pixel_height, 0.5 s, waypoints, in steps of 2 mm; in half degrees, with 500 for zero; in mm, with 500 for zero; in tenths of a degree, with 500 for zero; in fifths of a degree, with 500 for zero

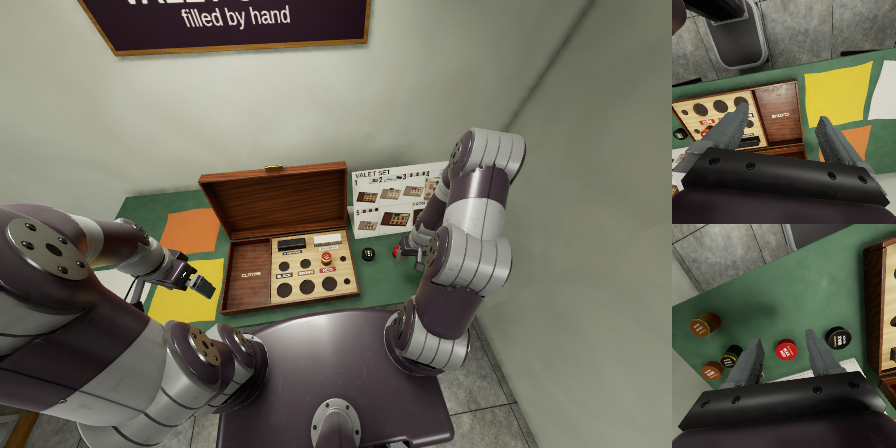R 258 728 355, 0 100 1, -100 0 3, 59. L -361 545 189, -1 100 1, -98 -1 21, 94. Base. Head -8 55. Camera 1670, 0 82 57, 100 0 0

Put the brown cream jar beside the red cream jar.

R455266464499511499503 L189287563500500500500
